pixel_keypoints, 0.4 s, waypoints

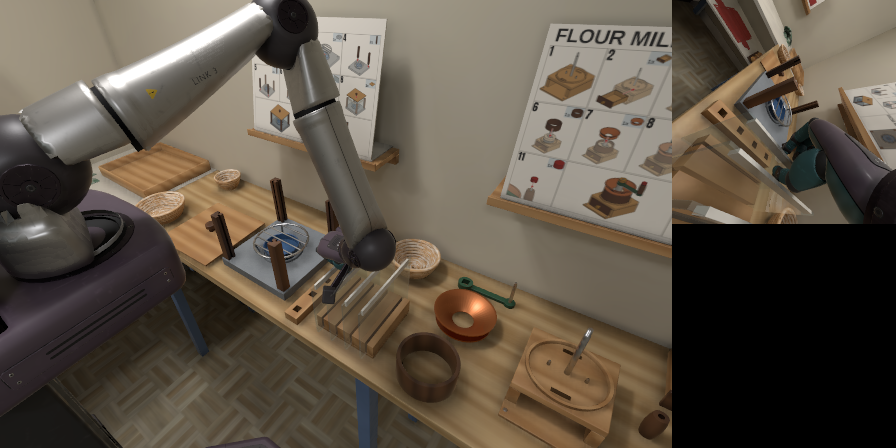R 11 95 822, 23 46 86, -77 -45 45, 4, tips 15 33 125, 16 60 126, 6 44 74, -10 40 66, -21 39 59. Base. Camera 702, -6 -81 -59

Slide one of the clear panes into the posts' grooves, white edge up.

R491529501507565503501559499t500505500i501494500m500500500r500500500l500500500 B500499500
